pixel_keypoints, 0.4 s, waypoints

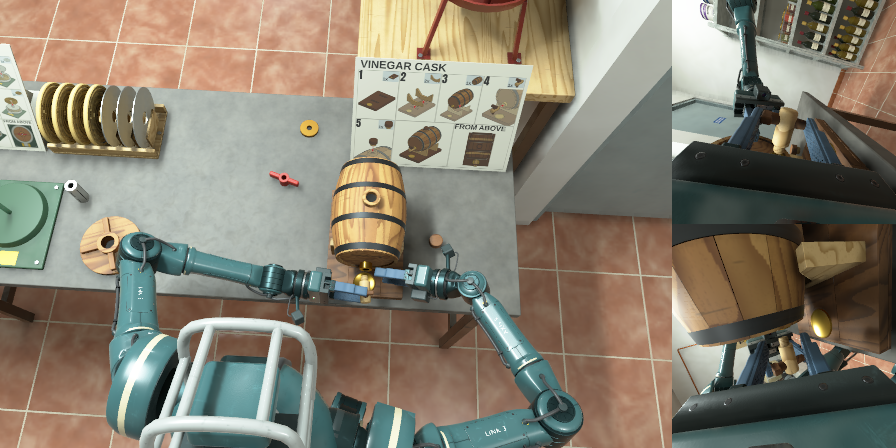R 112 120 1305, -88 -8 46, 41 35 84, 44. L 58 164 1302, 99 16 -5, -1 36 93, 59. Base. Camera 1377, 0 -36 -93

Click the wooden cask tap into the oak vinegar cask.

R596587499542571498551582499 L473584502522609498524598505 B500500500
